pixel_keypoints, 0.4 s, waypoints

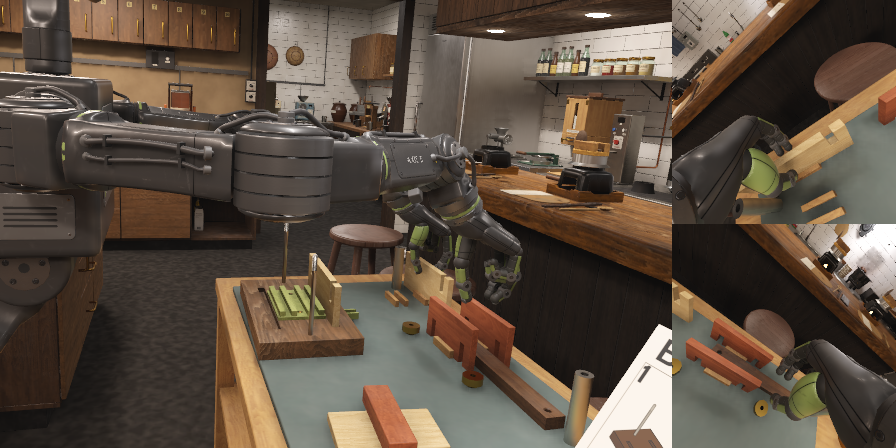R 216 104 857, -7 97 23, 96 0 30, 27, tips 15 26 125, 24 68 125, 6 68 125, -10 41 66, -22 39 59. L 191 90 1187, -6 97 22, -96 0 -30, 27, tips 15 -26 124, 24 -68 126, 6 -68 125, -10 -40 66, -21 -39 59. Base. Camera 422, 7 -97 -22

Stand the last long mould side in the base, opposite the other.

R652485500627602499657601501t500500500i500501500m500500500r500500499l500500500 L596482500578567500602566501t500500500l500500500 B500500500
